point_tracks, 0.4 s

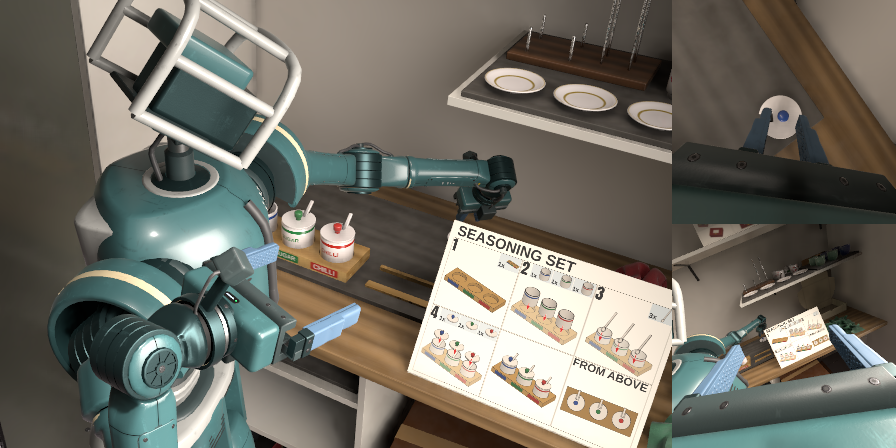R -31 62 852, 67 -25 70, 71 49 -51, 110. L 301 -17 1873, -16 41 90, 97 -11 22, 33. Base. Camera 1089, 4 -84 -55
0: (215.3, 321.6, 0.768)
1: (263.1, 251.1, 0.885)
2: (350.4, 317.9, 0.820)
10: (485.1, 192.1, 1.765)
11: (478.9, 214.3, 1.879)
12: (457.2, 216.8, 1.867)
base: (0.000, 0.000, 0.000)

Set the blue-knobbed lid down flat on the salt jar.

0: (215.4, 321.7, 0.768)
1: (263.3, 251.2, 0.885)
2: (350.6, 318.0, 0.819)
10: (485.6, 192.6, 1.764)
11: (479.7, 214.9, 1.877)
12: (457.9, 217.4, 1.866)
